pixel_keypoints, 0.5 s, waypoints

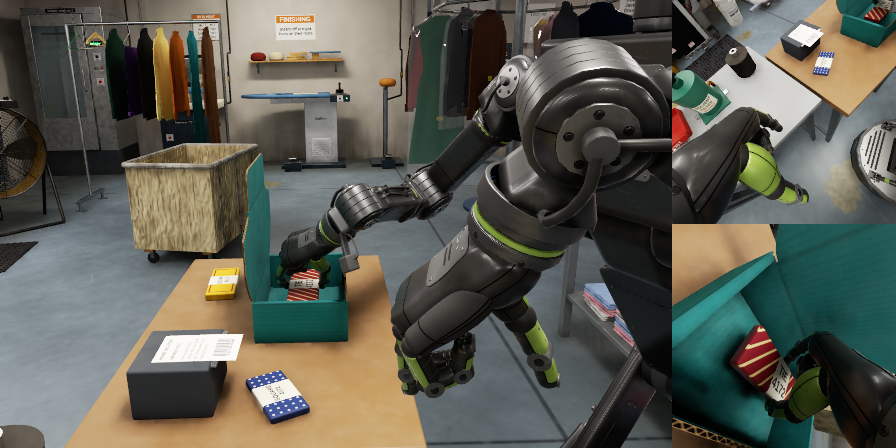R -63 115 1066, 1 67 74, -100 1 0, 36, tips 16 12 124, 15 79 125, 6 45 63, -10 42 56, -22 42 51. L 106 117 422, 34 84 42, 91 -17 -39, 62, tips 15 5 124, 16 -99 125, 6 -43 74, -10 -40 66, -21 -39 60. Base. Camera 458, -2 -96 -28

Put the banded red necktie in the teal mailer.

R464557511478613510456614510t501510500i500491500m500500500r500501500l500500500 L593533502690720501585730501t500500500i500500500m500500499r500500500l500500500
